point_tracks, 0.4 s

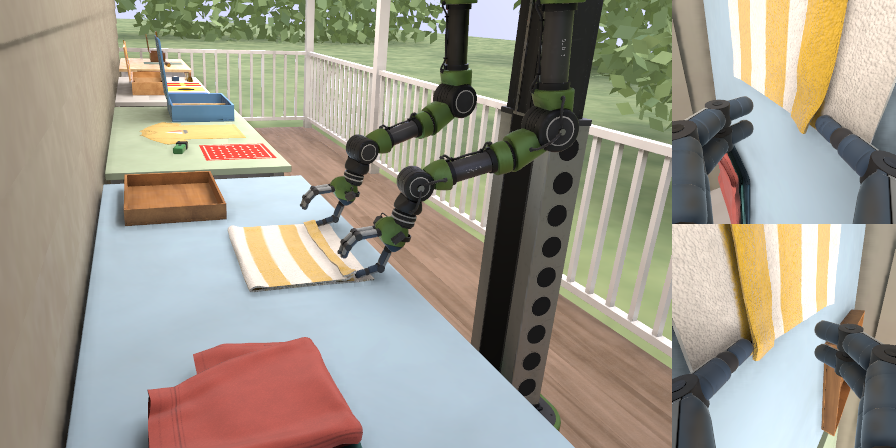R -69 -31 1708, -81 59 -4, -51 -73 -45, 55, tips 0 -37 146, 12 35 146, -12 35 147. L 40 90 1387, -81 59 -5, 51 73 45, 55, tips 0 37 145, 12 -35 147, -12 -35 146. Base. Camera 598, 4 -94 -34
0: (344.6, 188.2, 1.713)
1: (318.2, 221.8, 1.725)
2: (304.6, 202.9, 1.692)
3: (0.000, -0.037, 0.146)
4: (0.012, 0.035, 0.146)
5: (-0.012, 0.035, 0.147)
10: (392.6, 231.0, 1.393)
11: (359.6, 271.9, 1.404)
12: (343.9, 249.7, 1.370)
13: (0.000, 0.037, 0.145)
14: (0.012, -0.035, 0.147)
15: (-0.012, -0.035, 0.146)
base: (0.000, 0.000, 0.000)

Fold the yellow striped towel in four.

0: (347.4, 186.0, 1.713)
1: (320.9, 219.7, 1.724)
2: (307.4, 200.6, 1.691)
3: (0.000, -0.036, 0.146)
10: (395.9, 228.2, 1.393)
11: (362.8, 269.1, 1.404)
12: (347.2, 246.7, 1.370)
15: (-0.012, -0.034, 0.146)
